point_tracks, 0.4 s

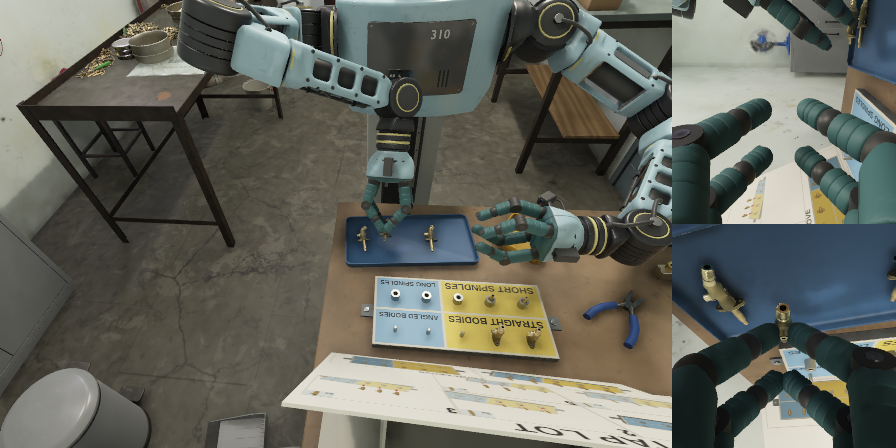R 93 -1 675, -5 97 23, 97 11 -24, 1, tips 18 -9 131, 19 9 131, -19 5 131, -19 -7 131. L 236 12 571, -99 -4 12, 6 67 74, 15, tips 19 16 131, 19 -16 131, -19 -16 131, -19 16 131. Base. Camera 567, -6 -67 -74
0: (390.6, 157.2, 0.648)
1: (379.2, 221.6, 0.678)
2: (390.7, 222.8, 0.673)
3: (0.018, -0.009, 0.131)
4: (0.019, 0.009, 0.131)
5: (-0.019, 0.005, 0.131)
6: (-0.019, -0.007, 0.131)
10: (565.1, 233.9, 0.557)
11: (481.5, 237.8, 0.584)
12: (486.9, 223.2, 0.559)
13: (0.019, 0.016, 0.131)
14: (0.019, -0.016, 0.131)
15: (-0.019, -0.016, 0.131)
16: (-0.019, 0.016, 0.131)
base: (0.000, 0.000, 0.000)

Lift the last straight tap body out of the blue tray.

0: (392.0, 154.3, 0.582)
1: (386.6, 213.1, 0.658)
2: (393.3, 218.3, 0.644)
3: (0.018, -0.003, 0.128)
4: (0.019, -0.001, 0.127)
5: (-0.019, -0.003, 0.127)
6: (-0.019, 0.002, 0.127)
10: (564.7, 234.0, 0.557)
11: (481.1, 237.9, 0.584)
12: (486.4, 223.3, 0.558)
